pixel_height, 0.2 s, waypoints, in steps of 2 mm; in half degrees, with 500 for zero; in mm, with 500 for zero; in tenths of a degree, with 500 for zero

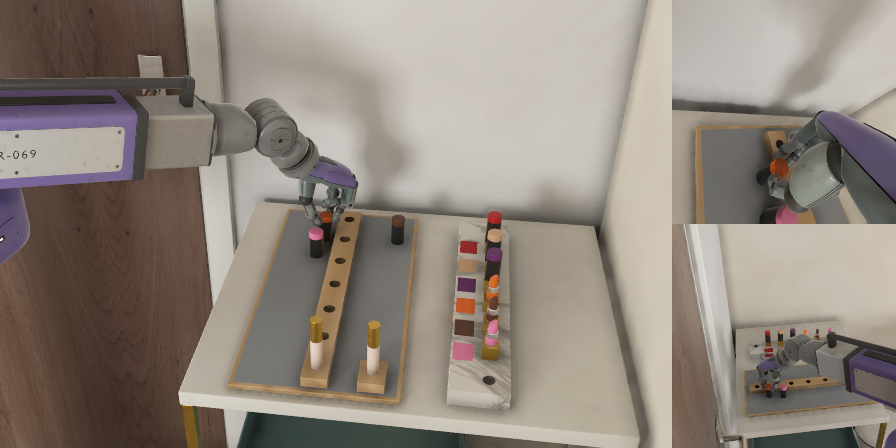R -16 746 1154, 0 100 0, 80 0 61, 14, tips 16 33 121, 24 63 123, 7 62 123, -8 31 75, -17 31 67. Base. Camera 1619, 0 55 83, 100 0 0

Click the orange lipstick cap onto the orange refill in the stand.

R337190467500500500486t501514495i499493498m499492496r500498494l501499493 B500501500
